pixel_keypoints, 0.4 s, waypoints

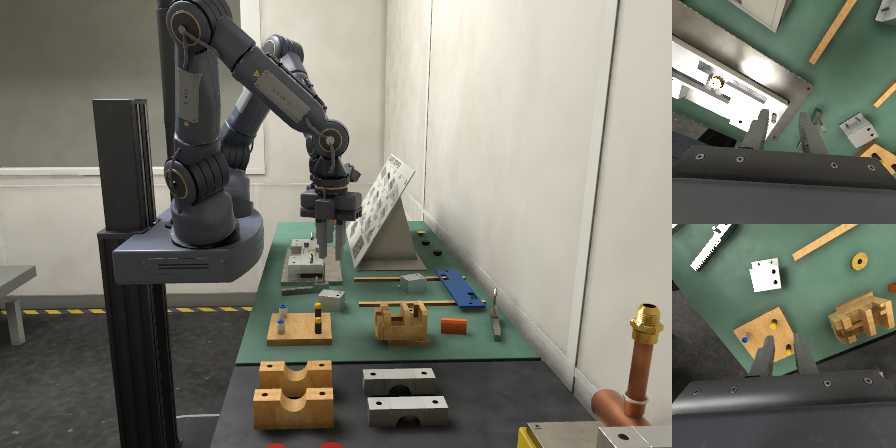R -9 57 1037, 0 97 24, 94 9 -33, 23. L -28 29 1294, 0 97 24, 47 21 -86, 37. Base. Camera 449, 0 -97 -24

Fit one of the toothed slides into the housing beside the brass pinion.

R505464359494564366517569358 L481460435484542433479532439 B500500500
